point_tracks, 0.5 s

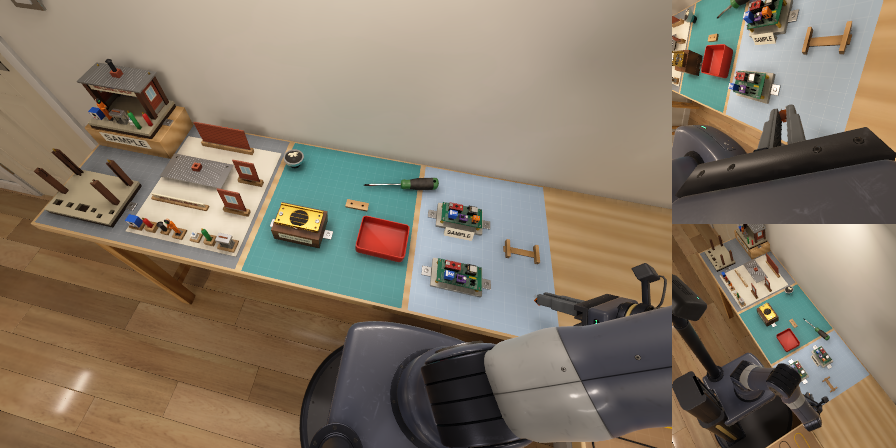R 425 152 630, -45 -7 89, 89 -7 45, 11. Base. Head 14 60. Camera 706, 0 -50 -86
0: (622.3, 319.2, 0.523)
1: (542.0, 300.1, 0.623)
2: (551.0, 297.3, 0.637)
base: (0.000, 0.000, 0.000)
head: (0.242, 1.042)

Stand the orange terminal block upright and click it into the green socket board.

0: (623.6, 322.4, 0.519)
1: (548.6, 295.1, 0.626)
2: (553.9, 298.9, 0.633)
base: (0.000, 0.000, 0.001)
